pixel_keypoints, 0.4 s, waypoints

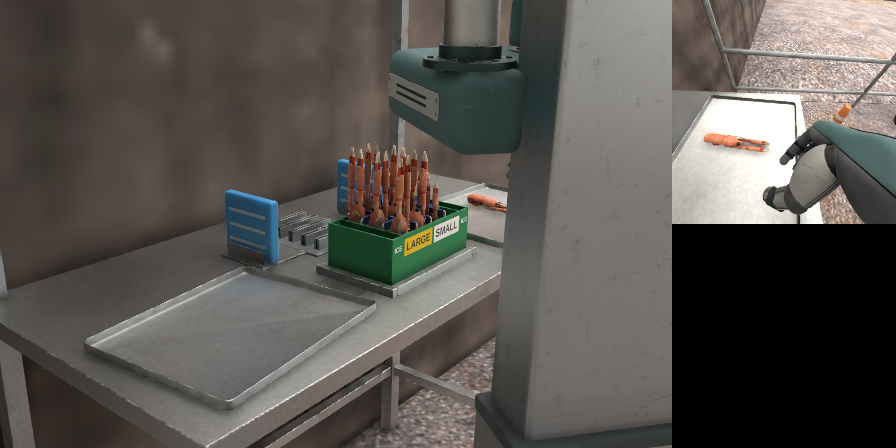R 397 -103 1564, -50 70 51, 84 24 48, 22, tips 15 21 124, 15 73 125, 7 44 74. Base. Camera 522, 0 -95 -32

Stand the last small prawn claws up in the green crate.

R708378552673438558686433563t500500500i500500500m500500500 B500500500
